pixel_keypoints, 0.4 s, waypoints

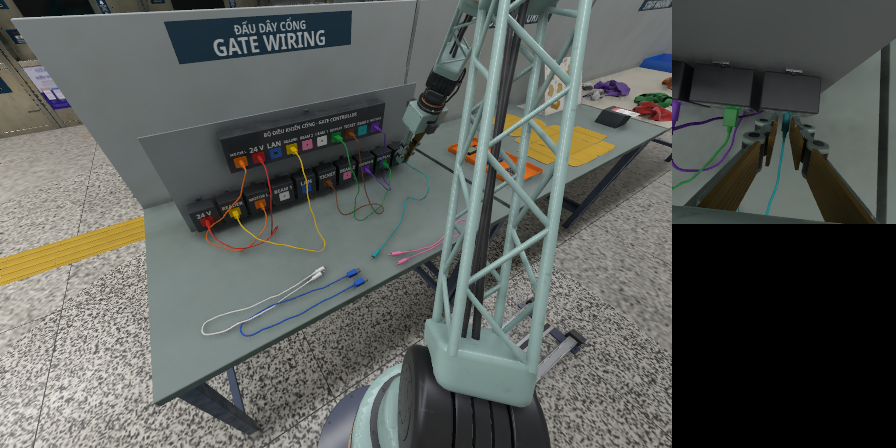R 283 -283 1066, -14 49 86, 88 -33 33, 21. Base. Head -29 44. Camera 630, 0 -71 -70

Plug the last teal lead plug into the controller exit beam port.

R598319360578365374587361376 B500500499
